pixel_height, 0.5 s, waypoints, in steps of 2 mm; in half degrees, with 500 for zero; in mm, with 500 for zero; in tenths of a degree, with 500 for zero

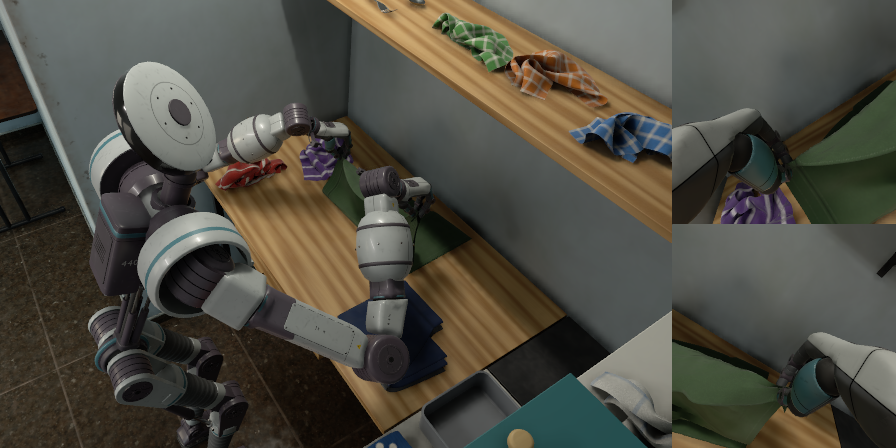R 260 1140 1186, 17 98 10, 84 -20 51, 0, tips 21 52 151, 30 72 154, 5 70 154. L 45 1218 1549, 18 98 12, -83 22 -52, 0, tips 23 -50 152, 30 -69 154, 7 -66 152. Base. Camera 2212, 2 71 70, 100 -2 0

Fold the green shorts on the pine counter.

R413210536t504524490i499482493m501492496 L340154497t502476489i499519492m500506497 B500500500
